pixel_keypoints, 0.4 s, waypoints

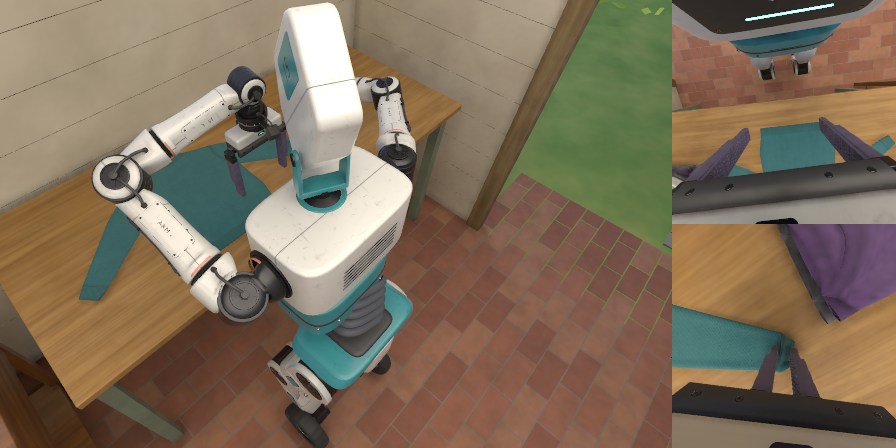R -100 -304 1536, -2 61 80, 99 -8 9, 22. L -186 -122 1017, -2 61 80, -67 58 -46, 128. Base. Camera 1053, 2 -61 -79

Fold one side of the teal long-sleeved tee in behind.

R471343501469382501477381501 L420372500 B500500500
